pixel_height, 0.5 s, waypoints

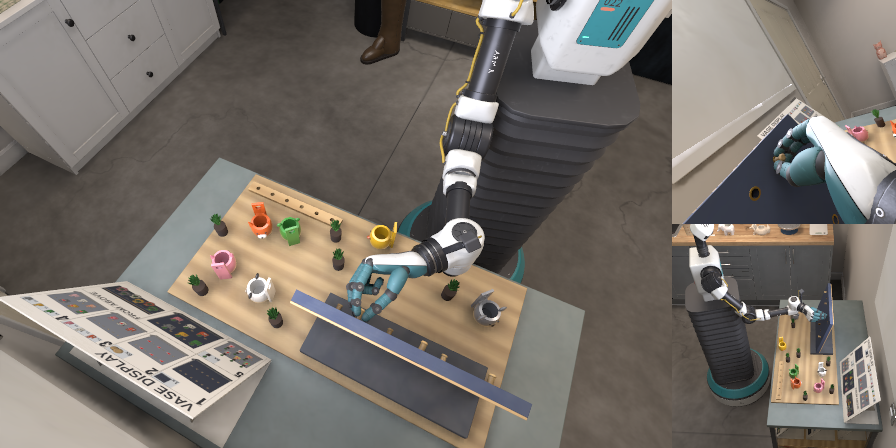R 43 640 202, -47 23 -85, -88 -25 41, 0, tips 15 41 124, 24 59 125, 7 54 125, -10 42 59, -21 41 53. Base. Camera 914, -1 86 50, 100 1 0

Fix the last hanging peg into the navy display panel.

R365308275500500500522t500486500i500513500m500514500r500500501l500500502 B500500500
